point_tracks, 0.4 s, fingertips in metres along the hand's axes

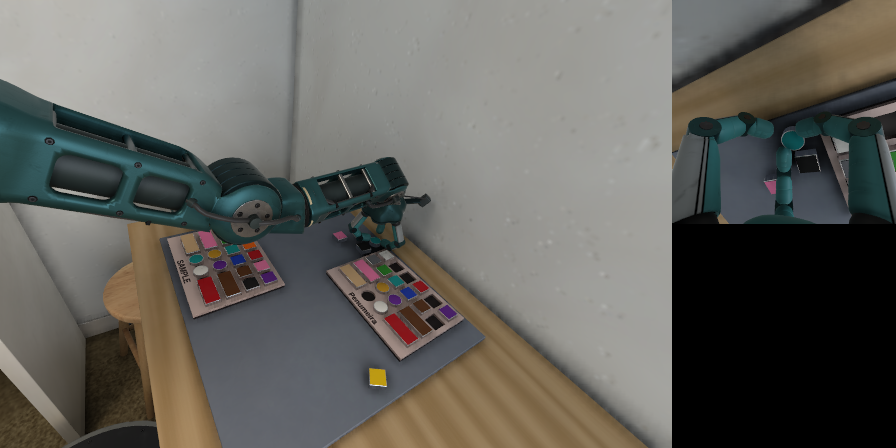R 99 37 766, -6 69 72, -36 65 -66, 30, tips 0 -22 136, 20 12 136, -21 12 136. Base. Camera 476, 12 -81 -58
0: (384.0, 201.6, 0.680)
1: (378.4, 231.3, 0.783)
2: (372.8, 245.3, 0.750)
3 thumb: (0.000, -0.022, 0.136)
4 index: (0.020, 0.012, 0.136)
5 middle: (-0.021, 0.012, 0.136)
base: (0.000, 0.000, 0.000)

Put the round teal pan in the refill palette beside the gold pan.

0: (385.8, 193.8, 0.663)
1: (379.8, 225.7, 0.765)
2: (374.3, 238.9, 0.734)
4 index: (0.018, 0.011, 0.135)
5 middle: (-0.019, 0.011, 0.135)
